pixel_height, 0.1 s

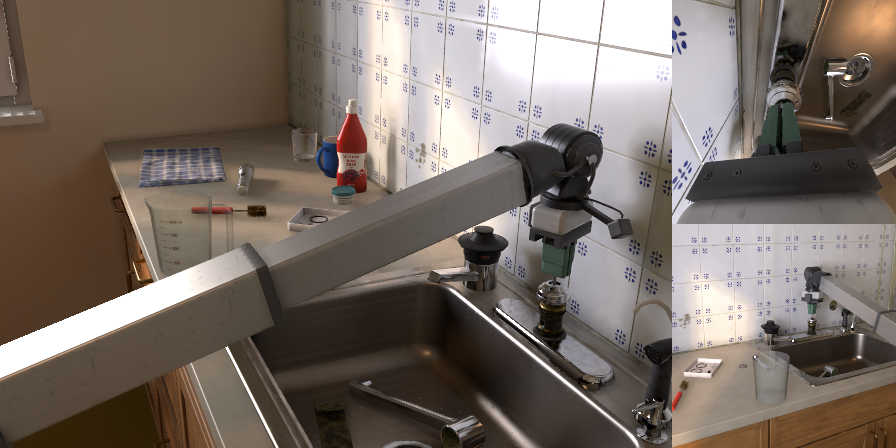R 339 470 1018, 0 100 -1, -71 -1 -71, 3. Camera 603, 0 36 93, 100 0 0

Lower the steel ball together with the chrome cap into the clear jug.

R556250159500500500497
